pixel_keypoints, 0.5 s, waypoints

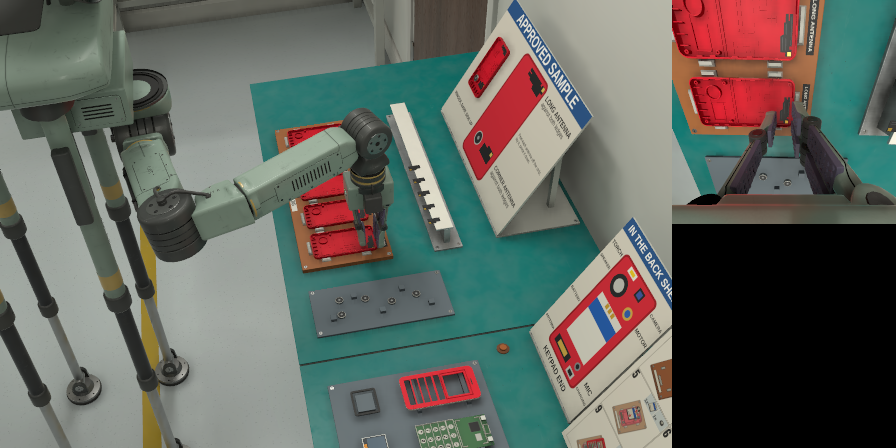R 65 21 1646, 5 72 69, 98 -17 10, 19. Base. Camera 1203, -5 -72 -70

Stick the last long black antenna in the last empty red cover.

R530441501526513501546507500 B500500500
